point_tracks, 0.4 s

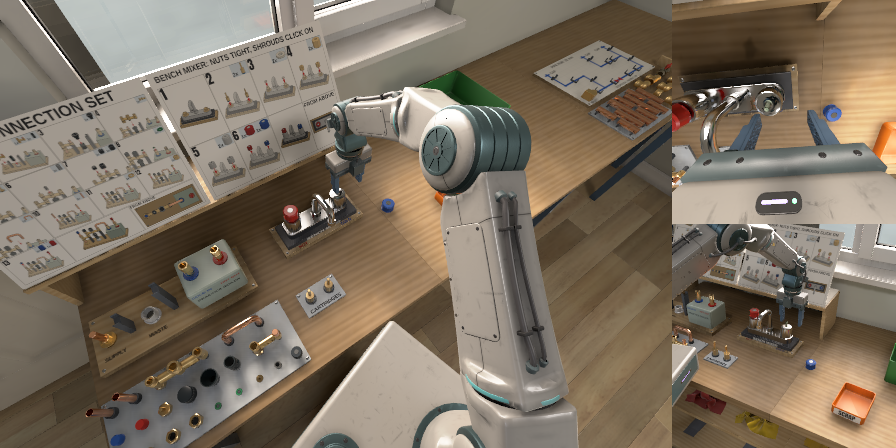R 32 -114 848, 0 52 85, 84 -46 29, 66. Base. Head 41 58. Camera 796, 0 -53 -85
0: (348.2, 150.4, 0.745)
1: (333.4, 188.5, 0.835)
2: (359.1, 175.4, 0.860)
base: (0.000, 0.000, 0.000)
head: (0.718, 1.012)

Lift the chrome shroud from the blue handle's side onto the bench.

0: (337.1, 163.8, 0.781)
1: (324.0, 199.1, 0.870)
2: (348.9, 186.2, 0.895)
head: (0.716, 1.011)
